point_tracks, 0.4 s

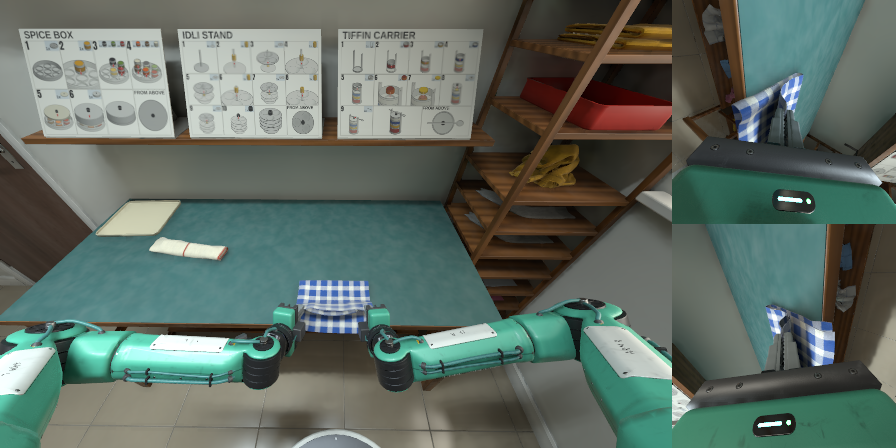R 92 245 673, -10 -14 98, 3 99 15, 3. L -103 243 673, 21 -14 97, 5 -99 -15, 3. Base. Head 0 42. Camera 1469, 0 -74 -67
0: (379.5, 335.3, 0.555)
1: (367.4, 305.7, 0.671)
2: (367.5, 313.2, 0.675)
10: (280.4, 334.1, 0.556)
11: (298.8, 305.3, 0.671)
12: (298.6, 312.7, 0.674)
base: (0.000, 0.000, 0.000)
head: (0.000, 0.733)

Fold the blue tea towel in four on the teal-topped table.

0: (379.4, 353.5, 0.553)
1: (367.4, 318.3, 0.667)
2: (367.4, 325.0, 0.672)
10: (280.7, 352.3, 0.555)
11: (298.8, 317.8, 0.667)
12: (298.7, 324.3, 0.672)
